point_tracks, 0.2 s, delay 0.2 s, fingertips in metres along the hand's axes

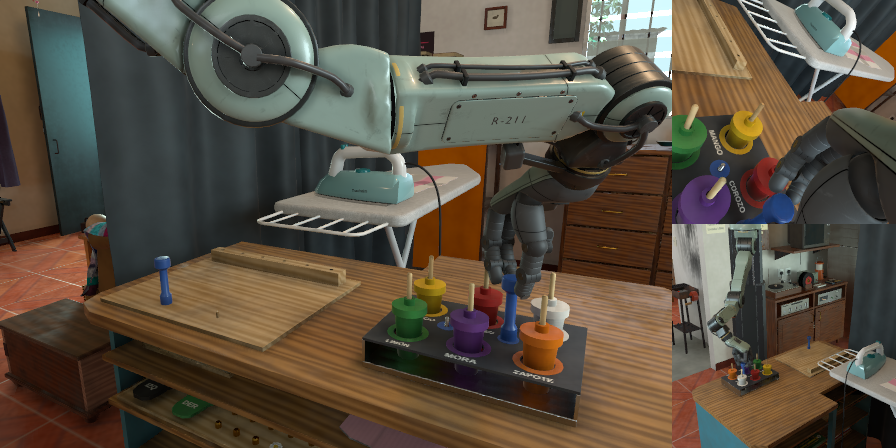R 234 71 611, -1 97 25, -12 -25 96, 28, tips 19 32 149, 31 80 150, 8 80 150, -14 48 79. Base. Camera 349, -1 -97 -23
0: (522.1, 186.7, 0.581)
1: (521.6, 283.4, 0.588)
2: (503.8, 270.3, 0.634)
3 thumb: (0.019, 0.032, 0.149)
4 index: (0.031, 0.080, 0.150)
5 middle: (0.008, 0.080, 0.150)
6 ring: (-0.014, 0.048, 0.079)
base: (0.000, 0.000, 0.000)

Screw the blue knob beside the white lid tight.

0: (522.2, 186.5, 0.583)
1: (524.8, 282.7, 0.590)
2: (500.0, 270.5, 0.633)
4 index: (0.031, 0.079, 0.150)
6 ring: (-0.014, 0.048, 0.080)
